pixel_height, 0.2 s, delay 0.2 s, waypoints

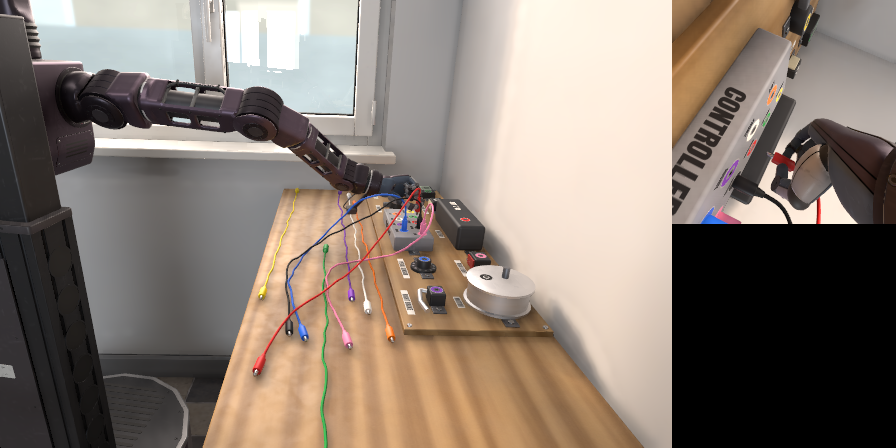R 217 333 1000, 75 34 -57, 62 -5 78, 0, tips 15 31 89, 15 50 90, 6 37 53, -8 36 47, -18 35 42. Base. Camera 420, 1 36 93, 100 -3 0

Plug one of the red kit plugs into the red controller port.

R419214068496500496500t505525481i506476482m500499501r500499501l500500500 B500500500
